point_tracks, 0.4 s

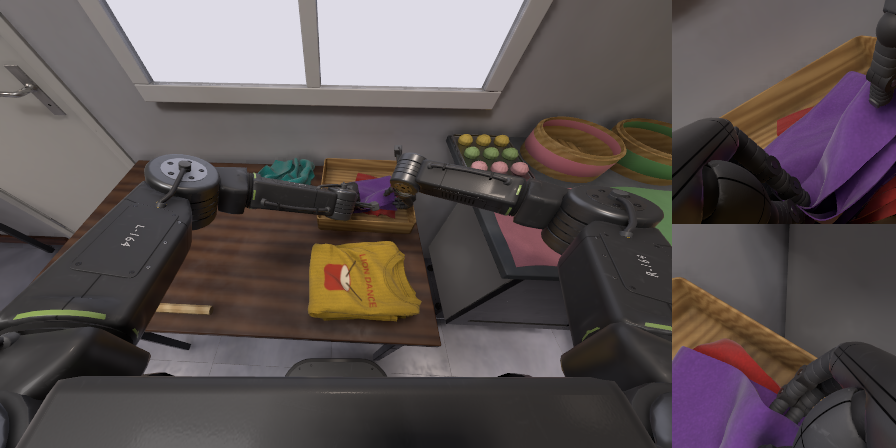R 169 -89 689, -45 12 89, 89 13 43, 20, tips 13 23 104, 18 56 105, 4 56 105, -11 55 102, -23 57 92. L 63 -65 705, 24 41 88, -1 91 -42, 0, tips 11 -36 105, 21 -41 105, 3 -41 107, -10 -38 102, -23 -40 92. Base. Head 0 54. Camera 1339, 0 -59 -81
0: (420.7, 183.4, 0.582)
1: (384.8, 192.9, 0.680)
2: (395.2, 195.4, 0.697)
3: (0.013, 0.023, 0.104)
4: (0.018, 0.056, 0.105)
5: (0.004, 0.056, 0.105)
6: (-0.011, 0.055, 0.102)
7: (-0.023, 0.057, 0.092)
10: (347.7, 180.4, 0.600)
11: (355.1, 205.0, 0.701)
12: (354.9, 199.5, 0.710)
13: (0.011, -0.036, 0.105)
14: (0.021, -0.041, 0.105)
15: (0.003, -0.041, 0.107)
16: (-0.010, -0.038, 0.102)
17: (-0.023, -0.040, 0.092)
base: (0.000, 0.000, 0.000)
head: (0.002, 0.941)

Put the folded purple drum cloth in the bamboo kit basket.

0: (421.3, 183.5, 0.579)
1: (385.1, 193.0, 0.676)
2: (395.6, 195.5, 0.694)
3: (0.012, 0.023, 0.105)
4: (0.018, 0.055, 0.105)
6: (-0.010, 0.057, 0.102)
7: (-0.023, 0.058, 0.092)
10: (347.7, 180.3, 0.600)
11: (355.1, 204.9, 0.701)
12: (354.9, 199.4, 0.710)
13: (0.015, -0.056, 0.095)
14: (0.016, -0.029, 0.099)
15: (0.004, -0.034, 0.103)
17: (-0.023, -0.041, 0.092)
head: (0.004, 0.940)
